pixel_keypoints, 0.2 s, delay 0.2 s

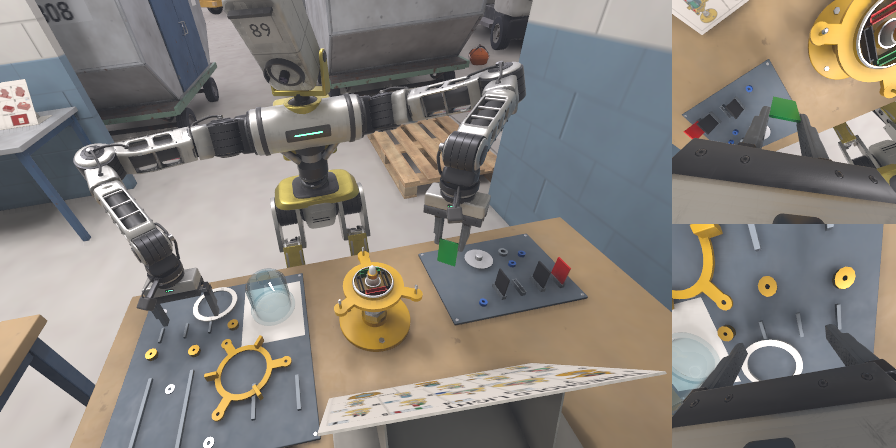R -350 219 785, 12 82 55, -98 19 -6, 110. L 242 36 693, 10 77 63, -83 -28 48, 39. Base. Camera 676, -10 -77 -63

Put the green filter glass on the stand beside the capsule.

R334580500 L585449483570519475593522495 B500500500
